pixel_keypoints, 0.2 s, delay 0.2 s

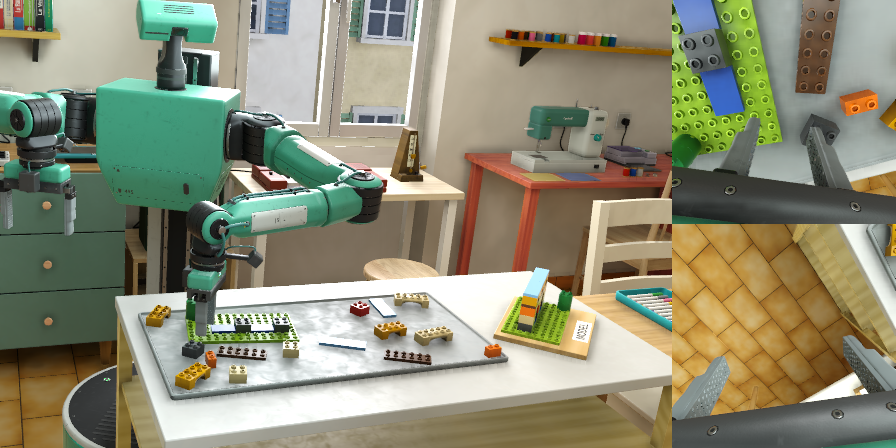R -573 2 1562, -9 95 29, 99 11 -6, 110. L -257 196 1591, -9 95 30, -13 28 -95, 46. Base. Camera 1514, 9 -95 -29

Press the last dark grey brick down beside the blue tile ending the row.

R203410500 L361568476349665477367646476 B500500500
